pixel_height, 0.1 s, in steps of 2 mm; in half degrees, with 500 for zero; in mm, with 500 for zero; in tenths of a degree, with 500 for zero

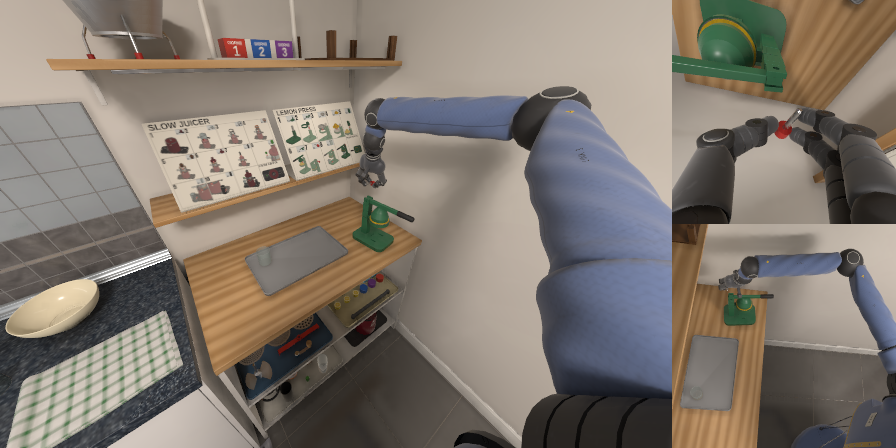R 163 452 958, 10 87 48, -82 -20 54, 19, tips 0 -19 176, 15 26 178, -15 18 180. Base. Camera 1591, 0 58 81, 100 0 0

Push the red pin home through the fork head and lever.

R376184560500494486485t500503499i500500500m500496499 B500500500
